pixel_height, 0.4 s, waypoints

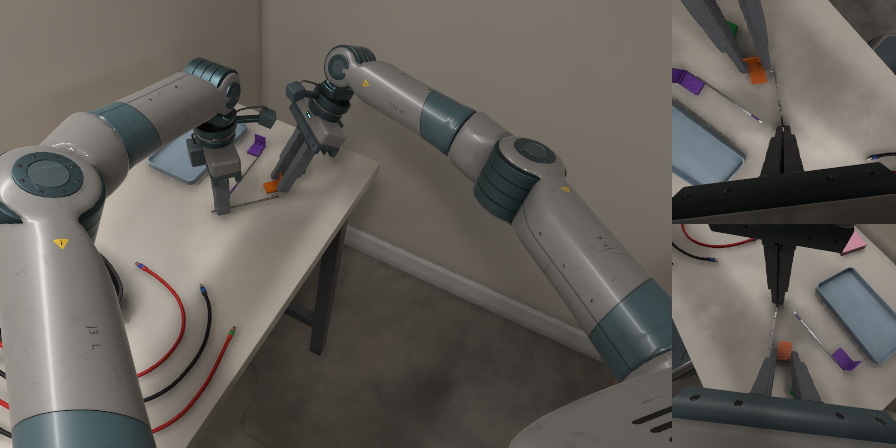R -32 739 730, -42 89 -18, -39 0 92, 24. L -136 743 657, 0 100 -1, 39 -1 -92, 2. Camera 757, 8 76 64, 100 -10 0

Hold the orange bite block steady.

R281179018500500500476 L219204014501500499498
